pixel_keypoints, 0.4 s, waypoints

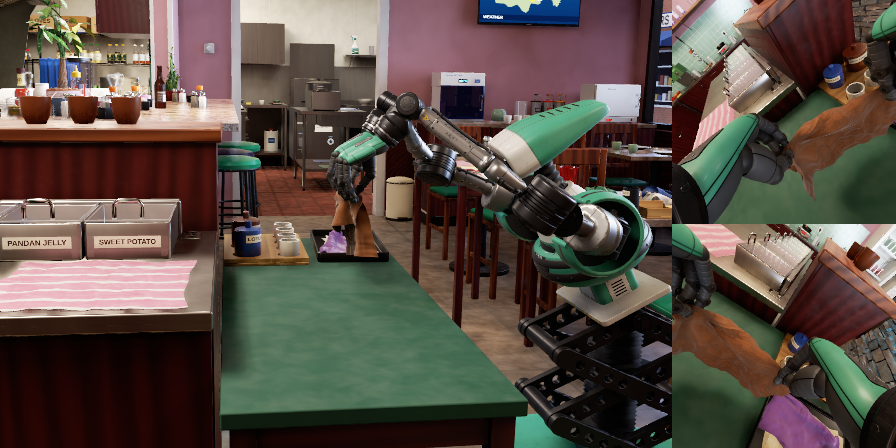R 30 -83 1800, -2 100 6, -99 -1 -14, 0, tips 11 54 121, 21 43 123, 3 64 125, -12 49 121, -27 50 109. L 37 -58 1621, -5 97 24, 100 5 1, 0, tips 22 -46 118, 21 -63 123, 6 -42 123, -13 -47 121, -28 -49 109. Base. Camera 432, 2 -98 -18

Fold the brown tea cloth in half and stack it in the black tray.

R511367505t509526485i497484491m501490496r500500500l500500500 L519373506520457506511456506t497488494i500507498m498506497r500500500l500500500 B500501500
